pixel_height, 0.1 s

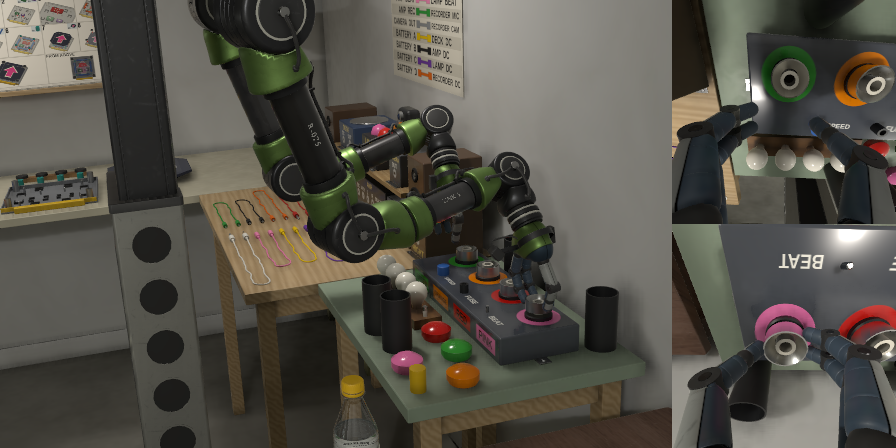R 337 622 1444, 11 99 4, -37 0 93, 40, tips 0 -29 145, 12 28 146, -12 29 147. L 213 586 1759, 0 100 0, 24 0 -97, 57, tips 0 37 146, 12 -36 146, -12 -36 147. Base. Camera 713, -2 30 95, 100 6 0

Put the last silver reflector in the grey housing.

R537301085500500500485t500509498i500493499m500493498 L448231128500500500501t500500500i500500500m500500500 B500500500
